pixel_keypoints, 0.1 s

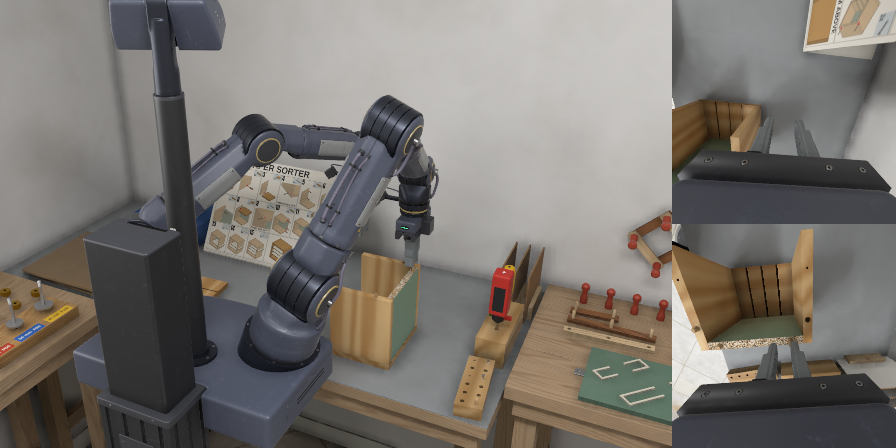R 177 82 1666, 0 90 44, 43 -39 81, 18. L 65 13 1838, -1 90 44, 43 -39 82, 30. Base. Camera 1019, 0 -90 -43

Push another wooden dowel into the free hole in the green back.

R575489502570563501576552501 L526442500 B500500500
